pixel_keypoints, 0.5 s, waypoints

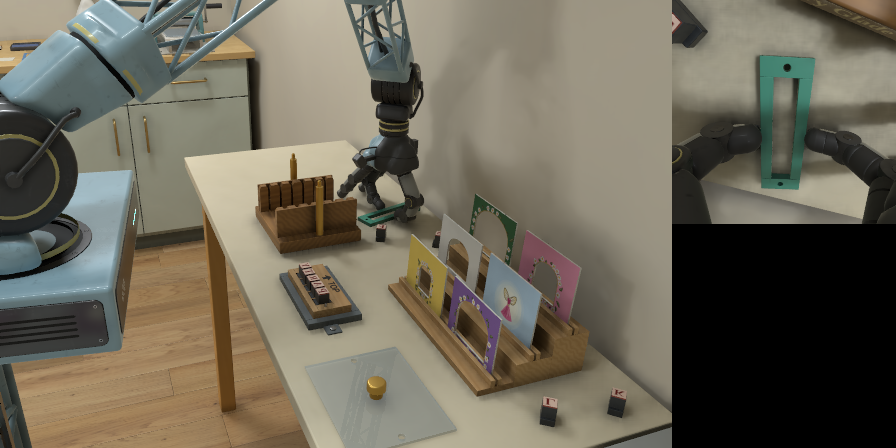R 113 -22 1385, -1 90 43, -60 -35 72, 38, tips 0 -32 158, 30 125 157, 0 29 160, -30 125 157. Camera 1378, 1 -90 -43

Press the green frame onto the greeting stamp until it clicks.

R555397497558482502546472493t500504499i500492507m500494498r500490508
